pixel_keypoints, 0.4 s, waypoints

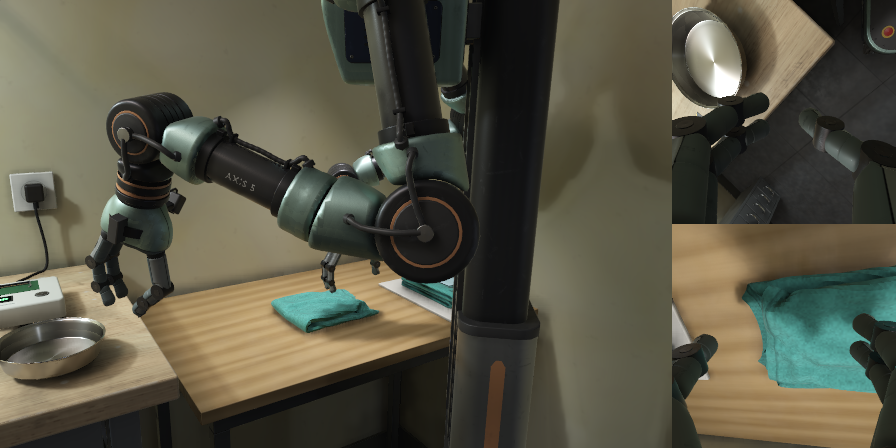R 40 124 1250, 11 93 35, -88 26 -40, 105, tips 0 -62 146, 12 60 147, -12 61 147. L -267 95 682, -28 85 43, 88 41 -24, 22, tips 0 20 145, 12 -19 147, -12 -19 146. Base. Camera 520, 1 -97 -24

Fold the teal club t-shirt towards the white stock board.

R477495464501555474456577470i500500500m500500501 L303489499306621499278596500t500500500i500499500m500500500
